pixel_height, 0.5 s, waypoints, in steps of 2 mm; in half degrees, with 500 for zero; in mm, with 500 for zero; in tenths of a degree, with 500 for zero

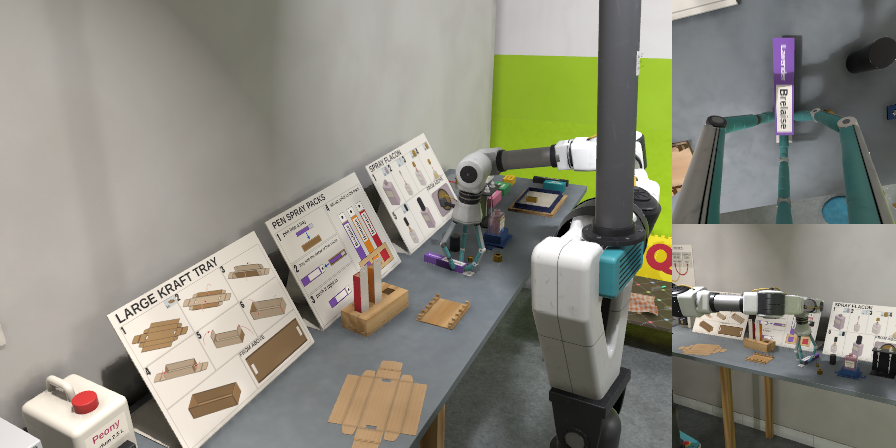R 313 801 1559, -8 99 7, 96 5 28, 30, tips 0 -21 199, 19 11 199, -18 10 199. Base. Camera 1621, -2 39 92, 100 5 0

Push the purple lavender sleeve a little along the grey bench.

R459264410500500500509t500496500i505503500m495503500 B500500500
